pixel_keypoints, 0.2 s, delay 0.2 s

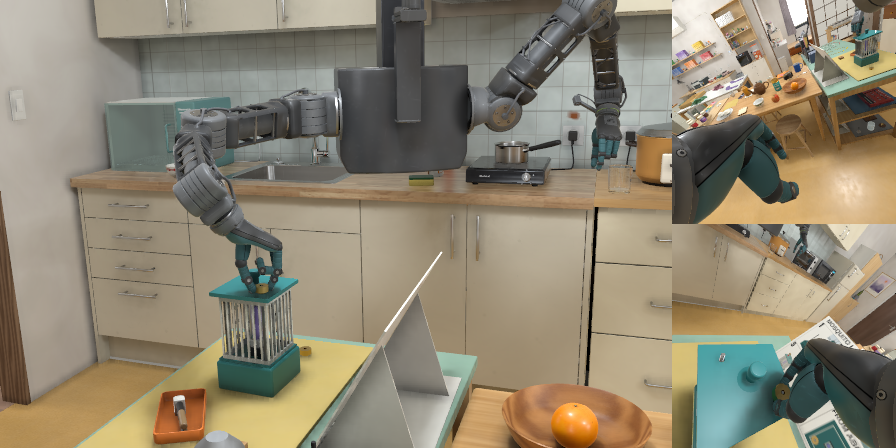R -141 115 1328, 2 97 24, 93 -11 35, 9, tips 14 29 124, 16 64 125, 7 43 71, -10 41 64. L 717 -165 1931, -14 96 24, 9 -23 97, 23, tips 15 -20 124, 15 -73 125, 7 -43 74, -10 -40 66. Base. Camera 644, -3 -97 -23

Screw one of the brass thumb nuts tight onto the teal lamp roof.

R421497499419589502430588498t505519494i502482494m500500495r500500495 L768345500756408502760411498t500500500i500500499m500500500r499500500 B500500500
